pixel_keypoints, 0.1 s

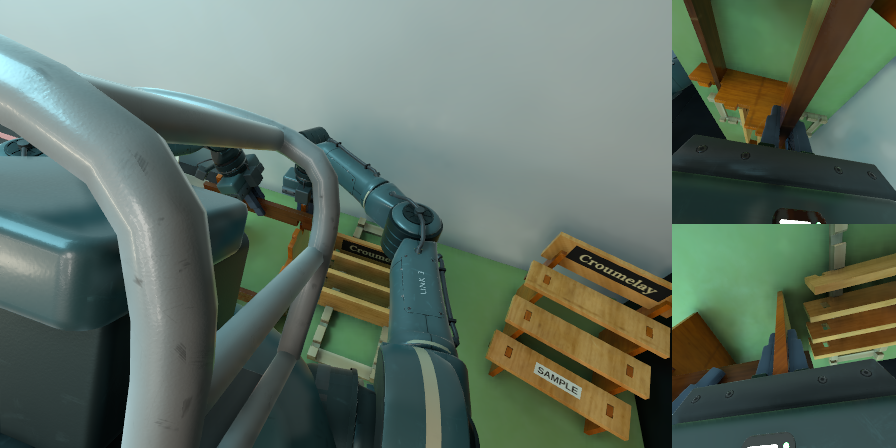R -76 -17 901, -13 72 68, 94 30 -14, 12. L -180 -39 880, 35 69 64, 32 -72 61, 11. Base. Camera 859, 9 -62 -78

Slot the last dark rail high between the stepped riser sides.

R473430501464486500474491501 L401423512428475507424483515 B500500500
